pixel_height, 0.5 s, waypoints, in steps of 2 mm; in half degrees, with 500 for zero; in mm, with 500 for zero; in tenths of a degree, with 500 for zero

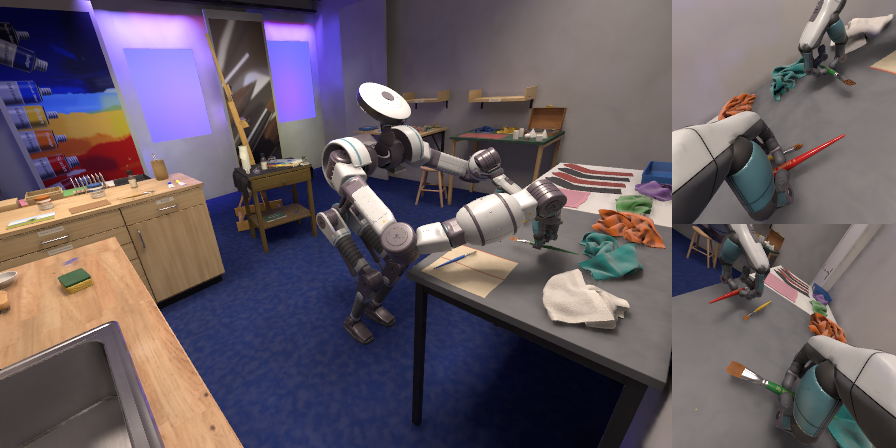R 676 571 949, 1 100 0, 81 -1 59, 0, tips 25 43 133, 28 71 135, 9 55 81. L 697 567 1238, -1 100 0, -70 -1 71, 0, tips 24 -42 133, 27 -70 135, 9 -55 81. Base. Camera 1407, -3 41 91, 100 8 0

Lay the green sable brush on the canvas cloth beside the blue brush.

R514246426501565500500t501503499i501497498m500499501 L505213420t500497499i501504498m500501501
